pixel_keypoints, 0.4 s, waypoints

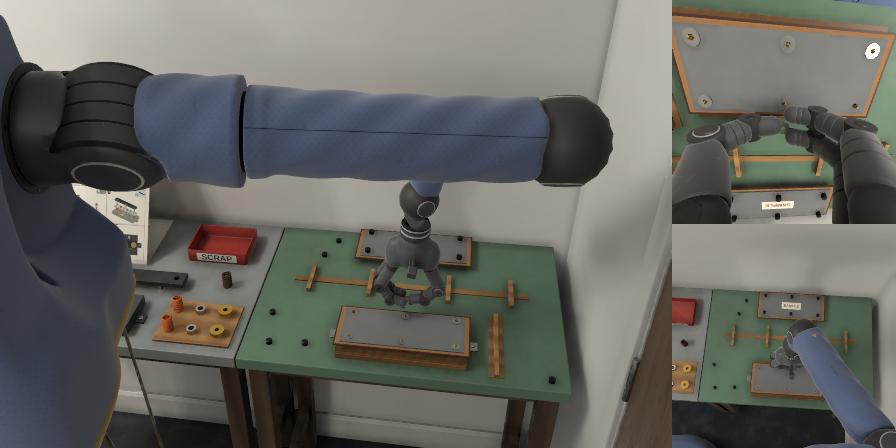R 150 165 1538, -4 81 59, -98 -13 12, 2, tips 0 -14 158, 15 9 159, -15 13 159. Base. Camera 1909, -3 -82 -57

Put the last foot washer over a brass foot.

R527546504529613504522612504t500502499i500500500m500499499 B500500500
